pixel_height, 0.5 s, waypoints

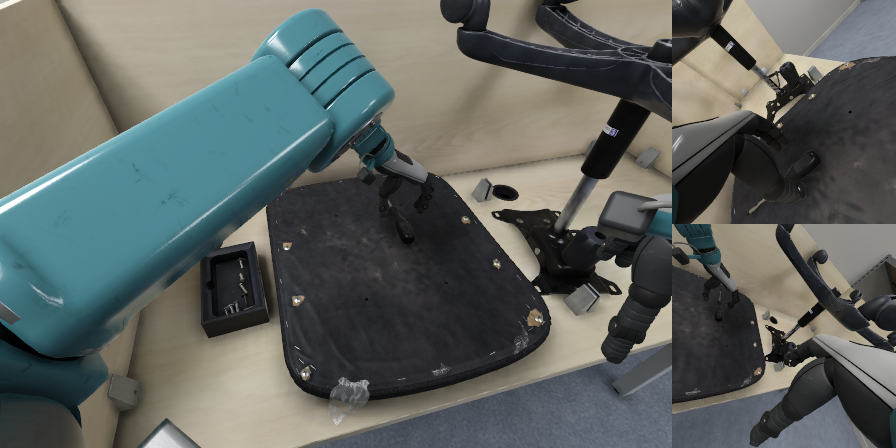R 253 252 174, 0 100 0, 51 0 86, 96, tips 15 -12 123, 21 106 124, 4 106 125. L 134 438 511, 0 100 0, -97 1 -23, 62, tips 15 -8 124, 21 -85 126, 4 -85 125. Camera 596, 0 69 73, 100 0 0

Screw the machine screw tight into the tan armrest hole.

R614293345 L374197215500500500501t500500499i500500499m500500500
